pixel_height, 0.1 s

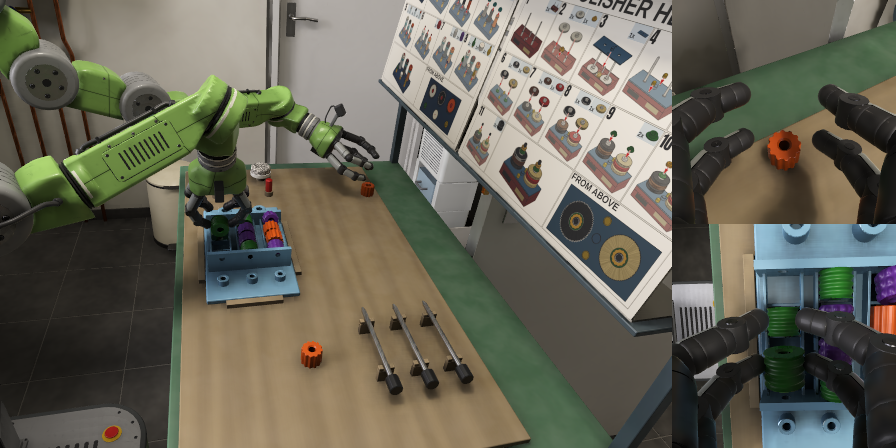R -171 482 746, -9 93 36, 97 0 24, 17, tips 18 -17 145, 18 16 145, -18 21 146, -18 -22 146. L 121 496 1031, 88 41 -25, -28 0 -96, 44, tips 18 30 146, 18 -30 146, -18 -30 146, -18 30 147. Base. Camera 582, 5 54 84, 100 -9 0

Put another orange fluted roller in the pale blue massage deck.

R218219085503500501502t500499500i500501500m500494498r500505498 L366170071500500500495t500499500i500501500m500501500r500499500 B500500500
